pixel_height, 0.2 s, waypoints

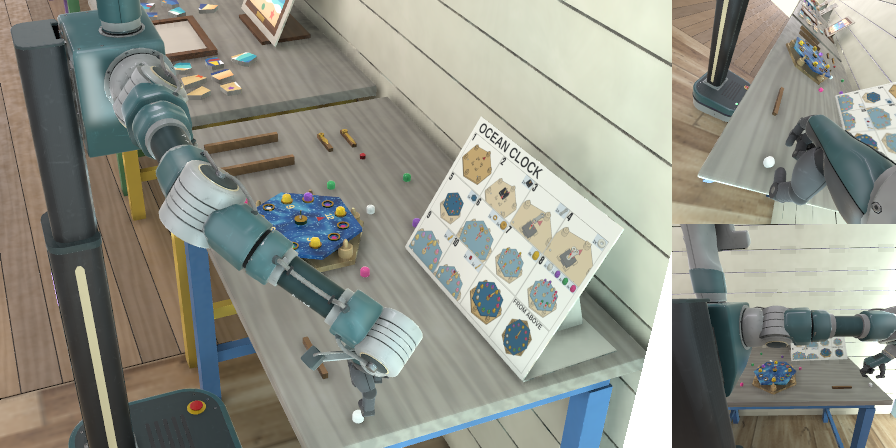R 39 1004 1034, 1 100 -1, -19 1 98, 21, tips 16 22 107, 17 72 108, 6 43 74, -10 40 66, -21 39 60. Base. Camera 1049, 0 55 83, 100 0 0

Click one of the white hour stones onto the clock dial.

R359404031500500500493t501505500i500495500m500500500r500500500l500500500 B500500500
